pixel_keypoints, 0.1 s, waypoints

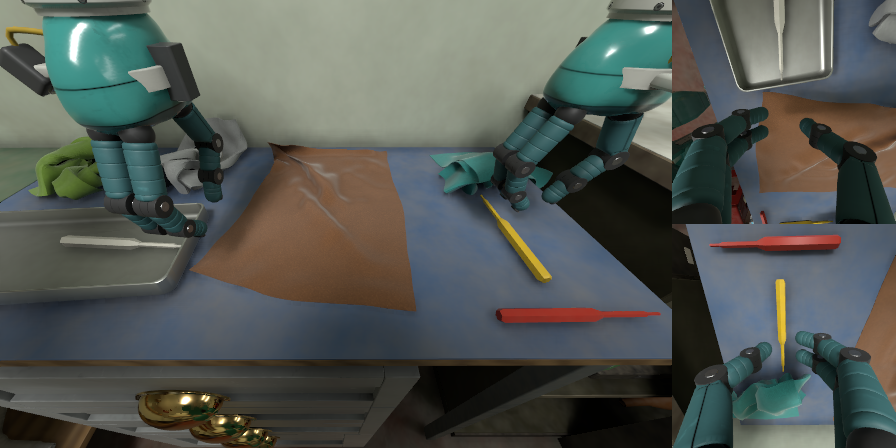R 223 -36 266, 0 73 69, -100 3 -3, 26, tips 0 -22 145, 12 21 147, -12 21 147. L -140 -19 243, 0 72 70, 14 -69 71, 34, tips 0 26 146, 12 -25 147, -12 -25 146. Base. Head 0 43. Camera 1049, 0 -73 -68

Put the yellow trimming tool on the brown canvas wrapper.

R794262488725454487679454490t500500500i500500500m500501500 L286265474375449492343505476t500500499i500500500m500500500 B499500500 E500499
